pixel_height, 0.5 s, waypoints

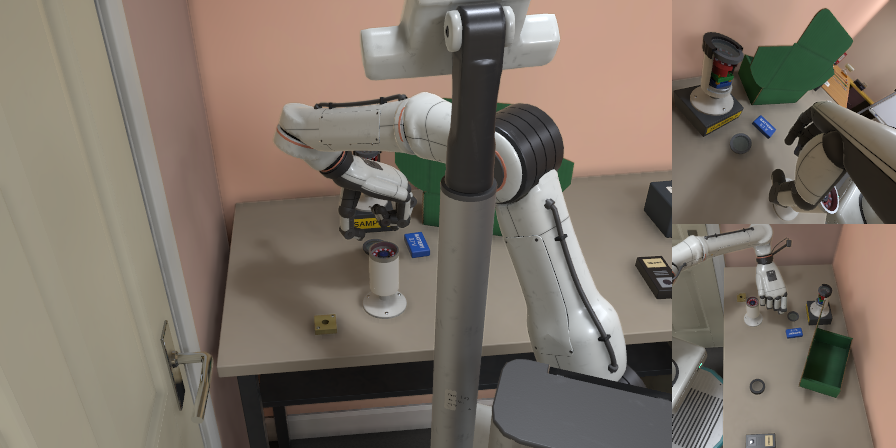R 43 754 1084, 2 100 -1, 94 -1 34, 32, tips 22 29 161, 22 103 162, 8 62 105, -14 57 94, -30 55 85. Base. Camera 854, -3 56 83, 100 5 0

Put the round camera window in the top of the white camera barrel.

R374240031501486500503t500498501i500502502m501500500r499500500l500500500
